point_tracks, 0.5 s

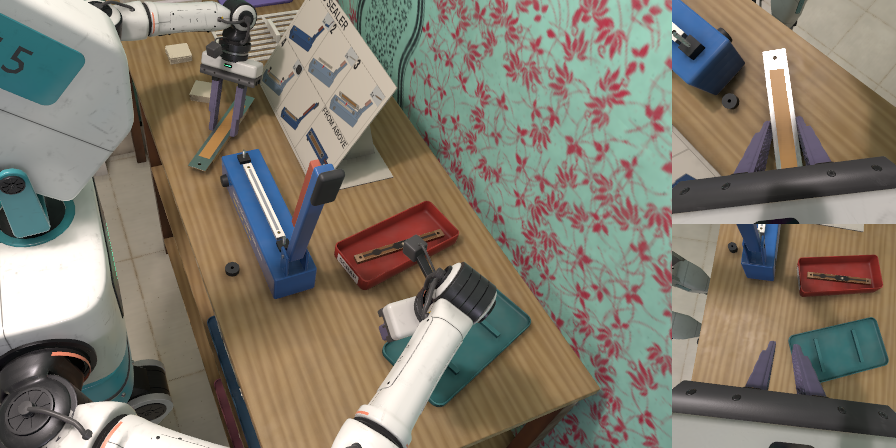R 97 166 1006, -23 31 92, 93 -22 30, 29. L -260 -224 1469, -21 86 47, -94 -30 13, 41. Base. Camera 1028, 10 -64 -76
0: (422.9, 313.6, 0.895)
1: (382.3, 331.5, 0.998)
2: (410.0, 323.2, 1.013)
10: (229.6, 76.3, 1.412)
11: (210.6, 122.6, 1.473)
12: (235.0, 130.1, 1.465)
base: (0.000, 0.000, 0.000)

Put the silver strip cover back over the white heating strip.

0: (422.9, 313.8, 0.895)
1: (382.3, 331.6, 0.998)
2: (409.9, 323.3, 1.013)
10: (232.0, 45.3, 1.329)
11: (220.9, 98.5, 1.387)
12: (230.2, 100.9, 1.385)
